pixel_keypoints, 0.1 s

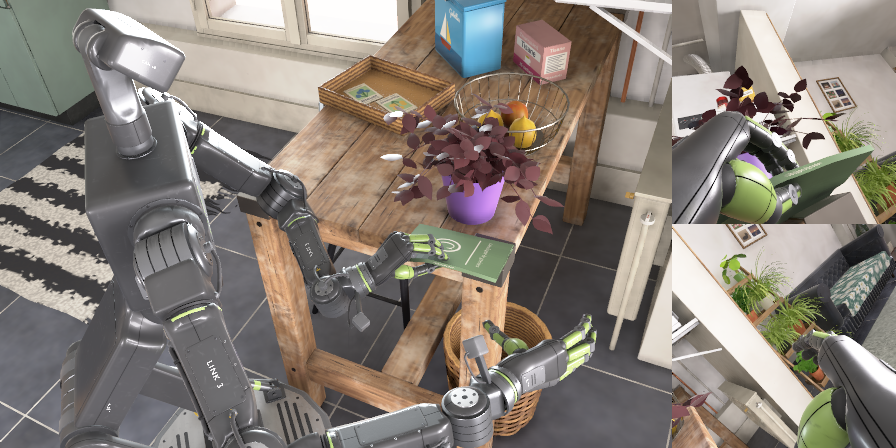R 317 154 1046, 20 -47 86, 96 -7 -26, 96, tips 15 -27 114, 21 121 114, 4 121 116, -12 122 112, -29 119 91. L 198 66 1268, 94 5 34, -21 85 47, 3, tips 16 -36 123, 24 -54 125, 6 -53 124, -10 -42 56, -22 -41 51. Camera 949, -10 -75 -66

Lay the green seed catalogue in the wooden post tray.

R703718500t500500500m500500500r500500500l500500500 L545547500600555499603544501t501478491i496513494m499510494r500500500l501501501
